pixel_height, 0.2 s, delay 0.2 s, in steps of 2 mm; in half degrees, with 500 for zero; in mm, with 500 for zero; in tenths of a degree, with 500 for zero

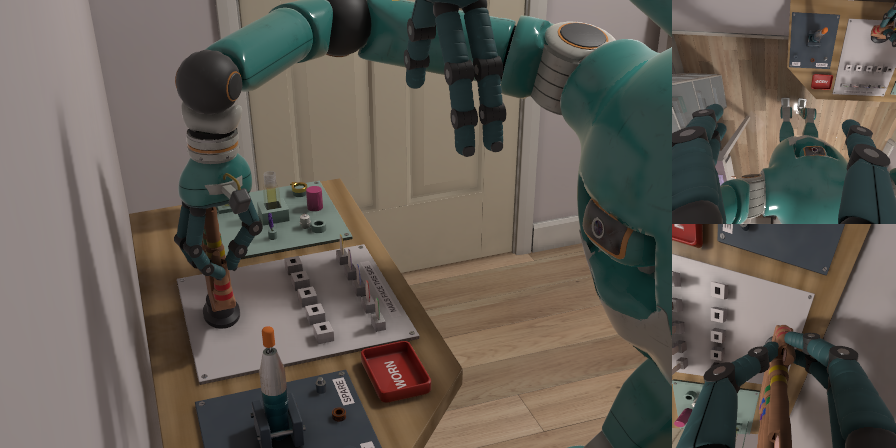R -172 574 941, -5 100 -2, -84 -6 -54, 6, tips 0 -13 144, 12 9 145, -12 12 145. L 77 277 697, 0 100 0, -25 0 97, 126, tips 0 75 145, 12 -74 147, -12 -74 147. Base. Camera 1484, -3 49 87, 100 5 0

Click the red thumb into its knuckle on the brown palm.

R220260457500500499494t500520490i500486494m500483493 L443099604 B500500500
